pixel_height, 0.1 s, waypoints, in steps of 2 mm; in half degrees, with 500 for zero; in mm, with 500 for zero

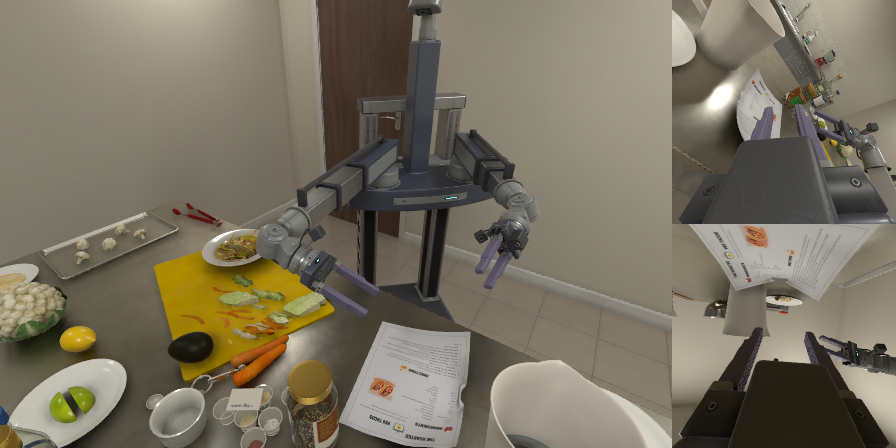R 48 468 527, 84 38 -39, 42 1 91, 60. L 297 442 562, -62 26 -74, -53 -84 14, 30. Camera 1533, -2 48 88, 100 3 0

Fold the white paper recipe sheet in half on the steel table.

R366303527 L483278541500500500500
